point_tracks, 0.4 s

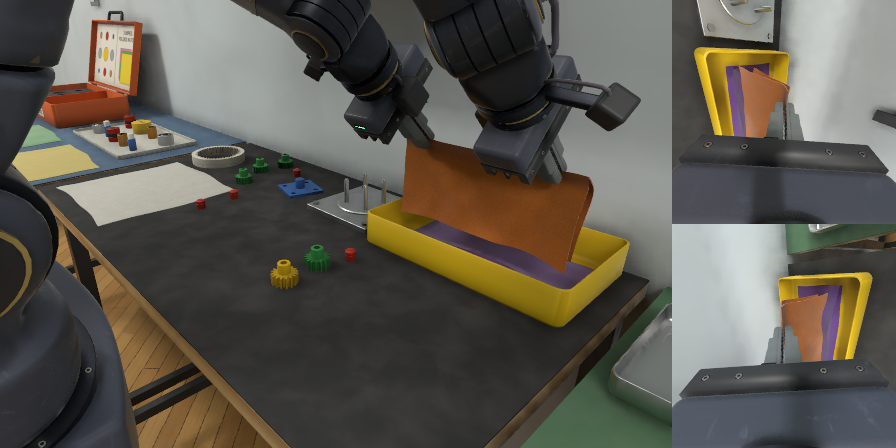R 234 -60 522, 56 42 72, -50 86 -11, 2. L 115 -117 644, 55 42 72, 50 -86 11, 2. Base. Camera 1144, -1 -91 -41
0: (519.9, 101.7, 0.436)
1: (555.7, 159.0, 0.523)
2: (546.2, 176.5, 0.521)
10: (377.4, 78.9, 0.558)
11: (425.1, 128.9, 0.645)
12: (417.1, 142.8, 0.643)
base: (0.000, 0.000, 0.000)

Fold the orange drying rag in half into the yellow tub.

0: (529.8, 119.7, 0.458)
1: (563.4, 170.2, 0.545)
2: (553.4, 189.0, 0.543)
10: (390.5, 94.5, 0.580)
11: (435.4, 139.7, 0.668)
12: (428.1, 152.8, 0.665)
